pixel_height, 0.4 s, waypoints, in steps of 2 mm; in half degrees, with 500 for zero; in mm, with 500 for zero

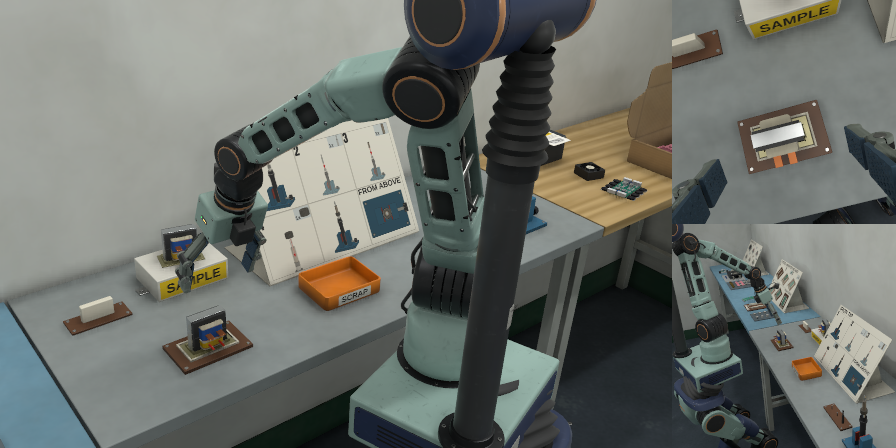R -183 701 1104, -22 93 29, 80 1 60, 110. Camera 1675, 1 48 88, 100 -3 0

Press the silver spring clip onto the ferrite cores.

R218270489501500499500
